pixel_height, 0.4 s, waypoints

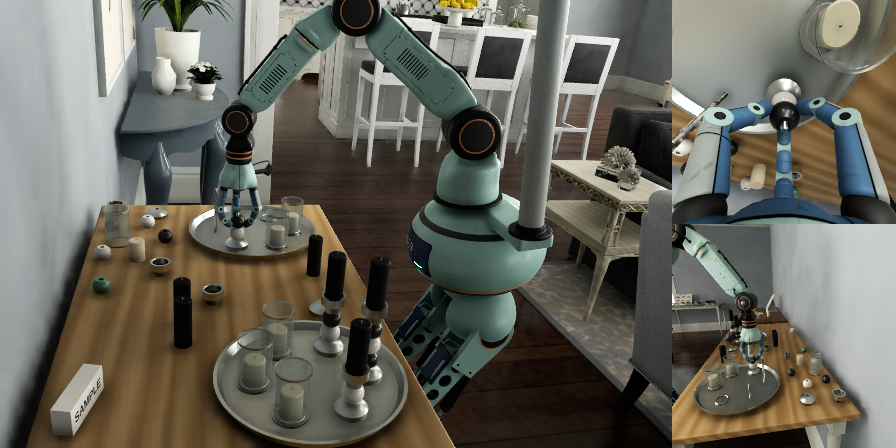R -190 573 1329, 0 100 0, 21 0 -98, 30, tips 0 -23 146, 21 12 146, -19 11 146. Base. Camera 650, 4 39 92, 100 -9 0

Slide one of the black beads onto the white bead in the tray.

R236219077500500500516t500491500i507504500m492504500 B500500500
